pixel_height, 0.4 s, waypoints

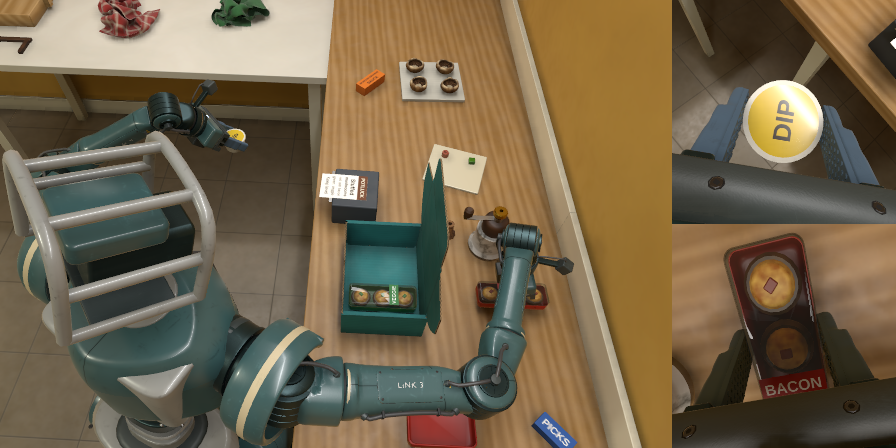R 407 1007 545, 24 97 -2, -4 -1 -100, 51. L -232 884 892, 53 75 39, 59 0 -81, 55. Base. Camera 1054, 1 81 59, 100 -1 0

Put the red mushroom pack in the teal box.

R527274127500500500496 L234137170500500500496 B500500500
